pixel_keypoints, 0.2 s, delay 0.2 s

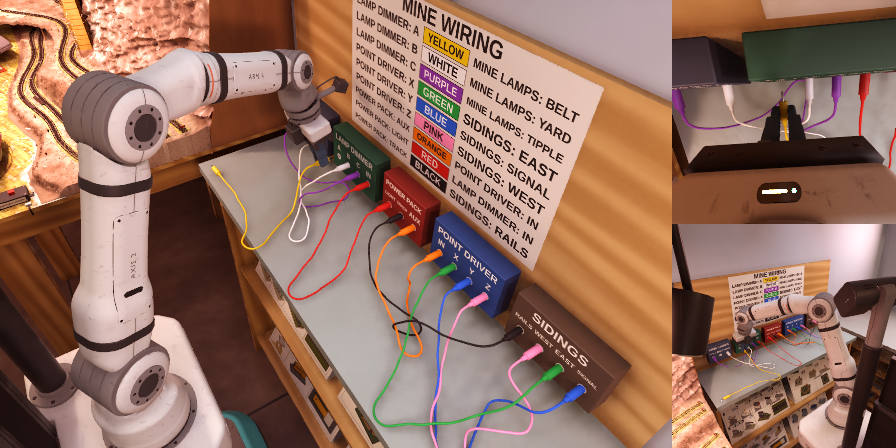R -32 -141 1064, 23 61 75, 52 58 -63, 10. Camera 727, -2 -72 -69

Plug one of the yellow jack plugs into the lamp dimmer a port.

R471338504484399501489405508
